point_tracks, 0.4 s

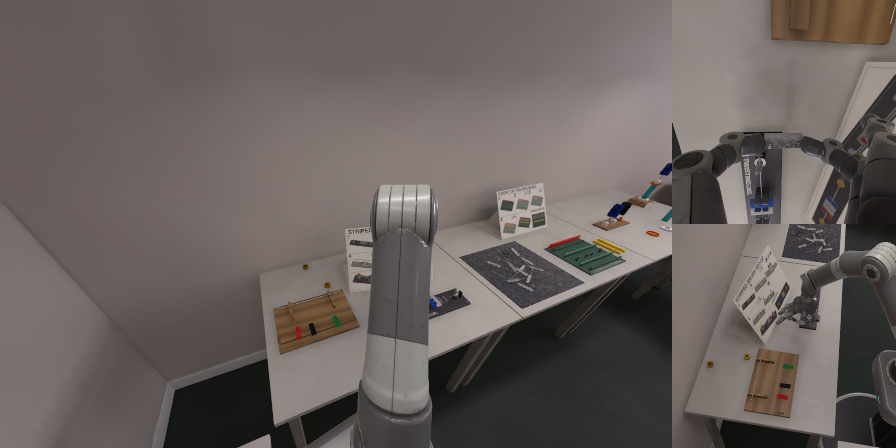R 218 309 912, -3 80 60, -31 -58 75, 41, tips 0 -34 158, 30 106 171, 0 30 160, -30 105 171. Camera 850, 0 -84 -55
0: (394.1, 280.0, 0.840)
1: (392.3, 305.3, 0.889)
2: (384.9, 292.8, 0.935)
3: (0.000, -0.034, 0.158)
4: (0.030, 0.106, 0.171)
5: (0.000, 0.030, 0.160)
6: (-0.030, 0.105, 0.171)

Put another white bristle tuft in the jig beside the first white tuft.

0: (418.0, 276.8, 0.853)
1: (413.8, 300.1, 0.909)
2: (407.5, 290.9, 0.943)
3: (0.000, -0.031, 0.157)
4: (0.030, 0.106, 0.170)
5: (0.000, 0.025, 0.159)
6: (-0.030, 0.106, 0.171)
